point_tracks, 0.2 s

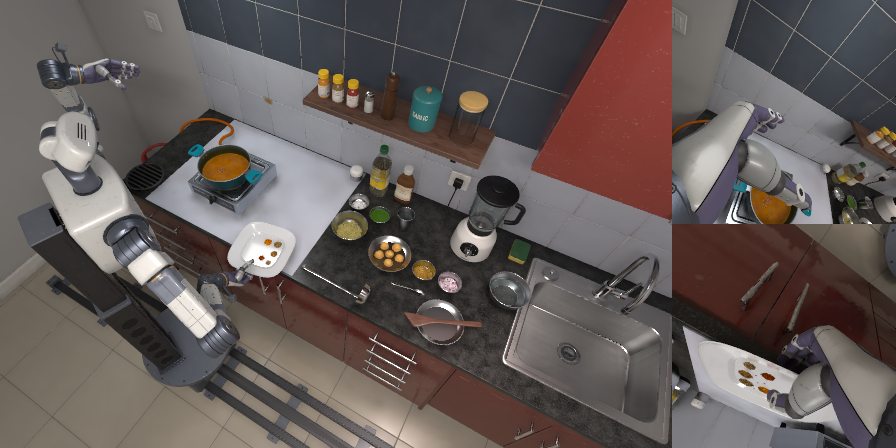R -340 170 1612, 61 -64 46, 0 58 81, 37, tips 15 21 124, 21 73 125, 4 73 125, -13 73 122, -27 75 109. L -718 -510 1375, 92 30 27, -7 78 -63, 96, tips 15 12 123, 21 -106 124, 4 -106 125, -13 -107 122, -28 -104 102. Base. Camera 2275, 1 -60 -80
0: (229.9, 285.7, 1.557)
1: (250.3, 261.1, 1.589)
2: (252.7, 268.1, 1.635)
3: (0.015, 0.021, 0.124)
4: (0.021, 0.073, 0.125)
5: (0.004, 0.073, 0.125)
6: (-0.013, 0.073, 0.122)
7: (-0.027, 0.075, 0.109)
10: (91.0, 62.2, 1.343)
11: (121.6, 85.5, 1.339)
12: (134.8, 67.4, 1.411)
13: (0.015, 0.012, 0.123)
14: (0.021, -0.106, 0.124)
15: (0.004, -0.106, 0.125)
16: (-0.013, -0.107, 0.122)
17: (-0.028, -0.104, 0.102)
base: (0.000, 0.000, 0.000)

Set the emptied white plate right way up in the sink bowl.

0: (229.8, 285.6, 1.557)
1: (250.4, 261.1, 1.589)
2: (252.7, 268.0, 1.635)
7: (-0.027, 0.076, 0.109)
10: (90.9, 62.2, 1.343)
11: (121.6, 85.6, 1.339)
12: (134.7, 67.4, 1.411)
